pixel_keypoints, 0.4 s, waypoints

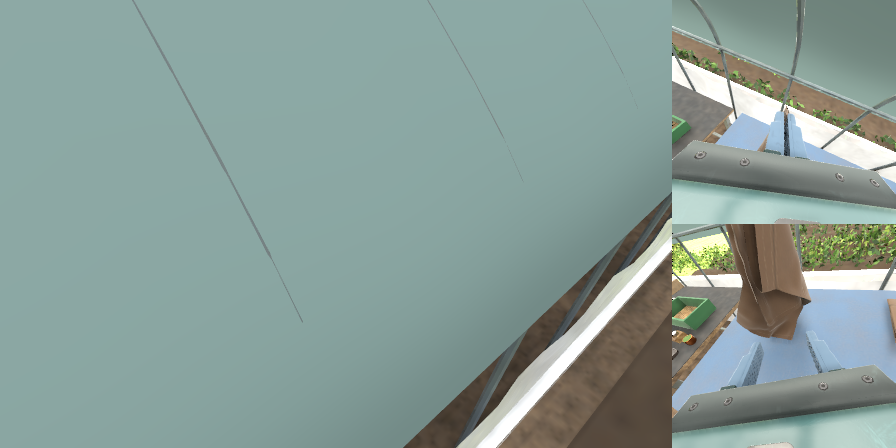R 192 -302 1558, 80 60 4, -41 59 -70, 60. L 421 -491 1281, 73 67 -10, -57 53 -62, 3. Base. Camera 1065, 2 -75 -66

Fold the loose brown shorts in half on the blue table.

R530342513559364507551378509 L604228485636264495637262491 B500500500
